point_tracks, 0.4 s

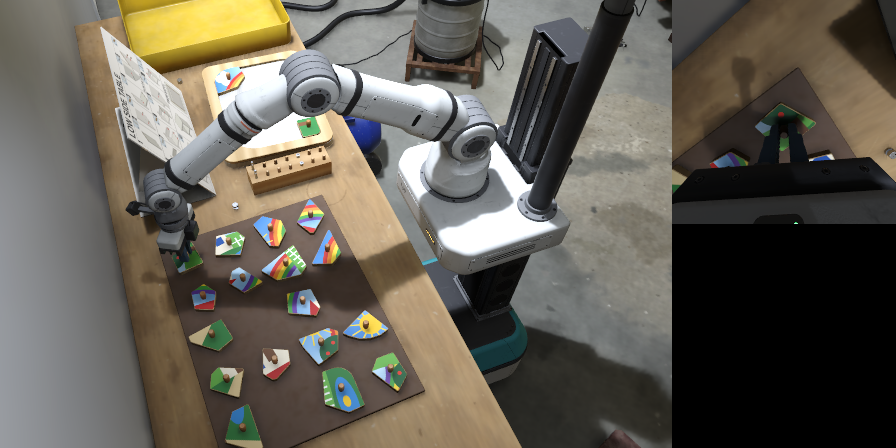R -346 68 1423, 1 60 80, 14 -79 60, 11. Base. Camera 2078, -1 -60 -80
0: (172.9, 220.8, 1.327)
1: (182.4, 258.1, 1.413)
2: (186.3, 246.9, 1.432)
base: (0.000, 0.000, 0.000)

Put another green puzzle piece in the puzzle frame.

0: (169.7, 208.9, 1.299)
1: (180.2, 245.6, 1.388)
2: (182.9, 238.4, 1.400)
